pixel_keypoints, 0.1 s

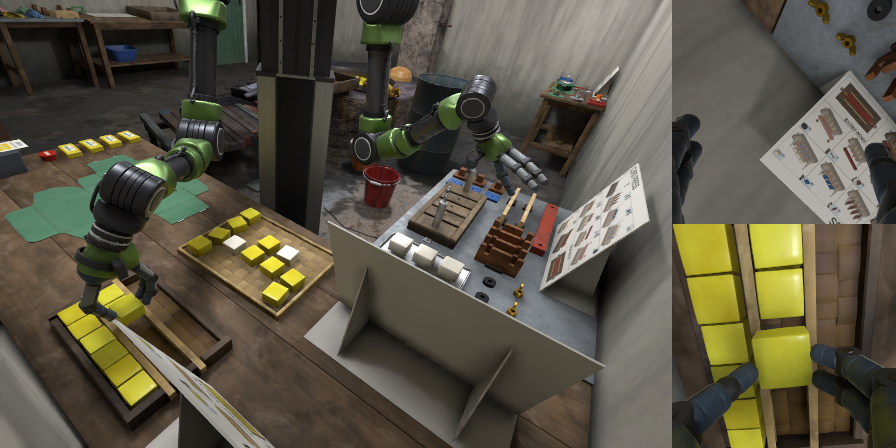R -398 153 627, -11 80 59, 59 -42 69, 41, tips 0 -29 145, 12 29 146, -12 29 146. L 440 -88 778, 54 84 -9, 13 3 99, 126, tips 0 75 145, 12 -74 147, -12 -74 147. Base. Camera 622, 11 -80 -58

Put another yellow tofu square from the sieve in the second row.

R274550504280631512304609496t500506499i500495499m500494499 L655381499i500500500m500500500 B500500500
